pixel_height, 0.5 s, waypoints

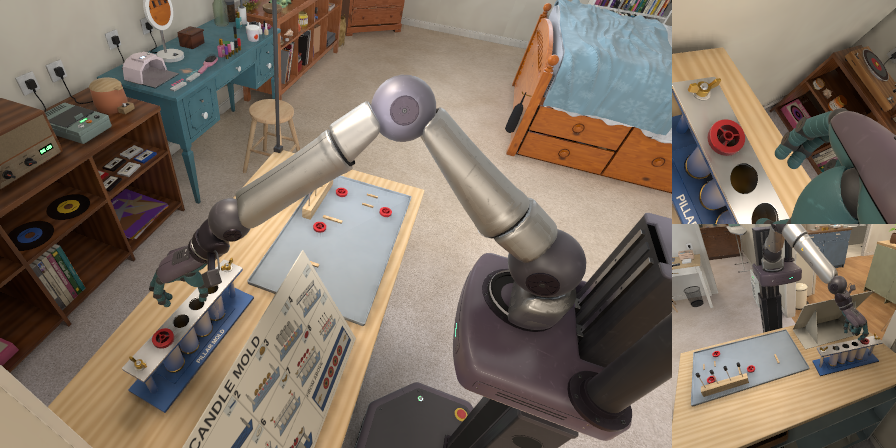R -261 704 479, 0 100 0, -99 0 -12, 54, tips 15 12 125, 23 81 125, 6 81 125, -10 40 66, -21 39 59. Base. Camera 891, 5 70 72, 100 -8 0

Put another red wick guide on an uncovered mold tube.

R253234206500522500501t500500500i500499500m500500500r500500501l500500500 B500500500
